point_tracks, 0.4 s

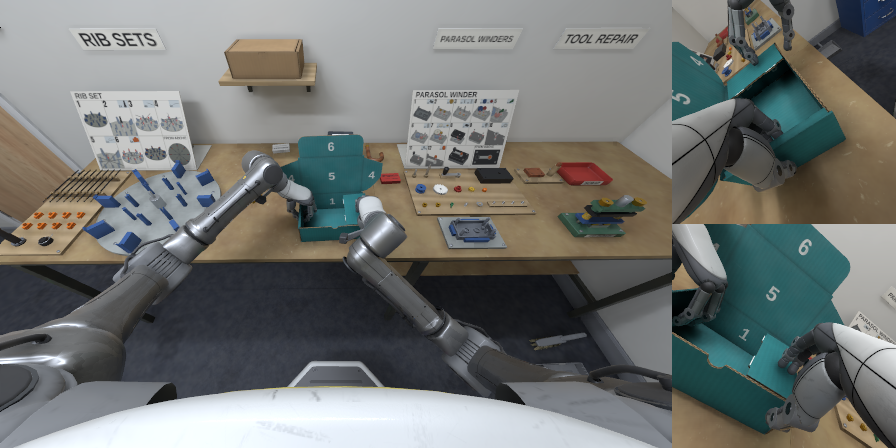R 81 -12 708, -1 33 94, -3 -94 33, 57, tips 13 14 134, 25 88 136, 6 87 135, -11 88 131. L -120 -23 779, -8 62 78, -99 3 -13, 4, tips 17 -42 133, 25 -61 134, 6 -63 133, -11 -64 130. Base. Head 0 52. Camera 623, 0 -62 -78
0: (366.1, 203.4, 0.595)
1: (361.5, 230.8, 0.696)
2: (359.8, 207.9, 0.721)
3: (0.013, 0.014, 0.134)
4: (0.025, 0.088, 0.136)
5: (0.006, 0.087, 0.135)
6: (-0.011, 0.088, 0.131)
10: (299.0, 191.2, 0.685)
11: (297.1, 216.6, 0.777)
12: (304.0, 216.4, 0.780)
13: (0.017, -0.042, 0.133)
14: (0.025, -0.061, 0.134)
15: (0.006, -0.063, 0.133)
16: (-0.011, -0.064, 0.130)
base: (0.000, 0.000, 0.000)
head: (0.001, 0.900)

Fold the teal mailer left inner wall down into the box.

0: (377.9, 204.4, 0.596)
1: (371.0, 231.6, 0.698)
2: (359.7, 208.1, 0.718)
3: (0.012, 0.010, 0.134)
4: (0.025, 0.092, 0.135)
5: (0.007, 0.093, 0.136)
6: (-0.011, 0.093, 0.131)
10: (299.6, 192.8, 0.691)
11: (297.9, 217.9, 0.783)
12: (303.8, 217.8, 0.785)
13: (0.018, -0.073, 0.117)
14: (0.022, -0.048, 0.129)
15: (0.006, -0.059, 0.132)
16: (-0.011, -0.063, 0.130)
